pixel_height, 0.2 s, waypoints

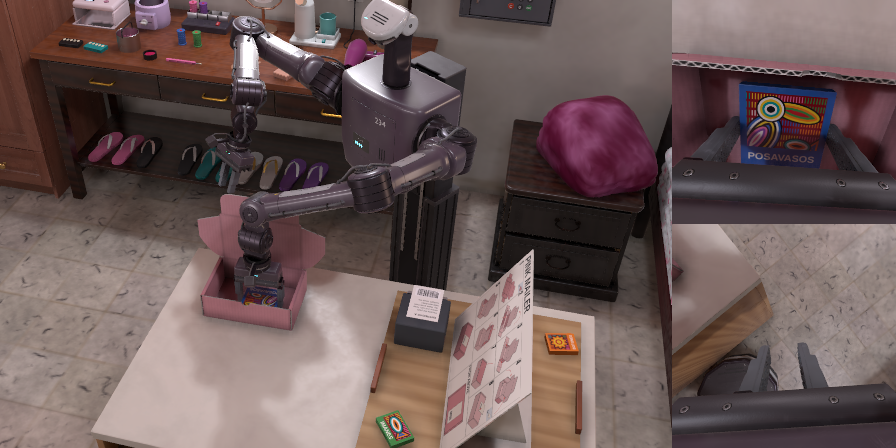R -295 1315 1788, -27 95 -16, -67 -7 74, 30. L -182 1430 1450, 0 100 0, -98 0 22, 95. Base. Camera 1450, 1 63 78, 100 -1 0

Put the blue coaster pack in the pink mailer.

R226184135 L260300018500500500515 B500500500
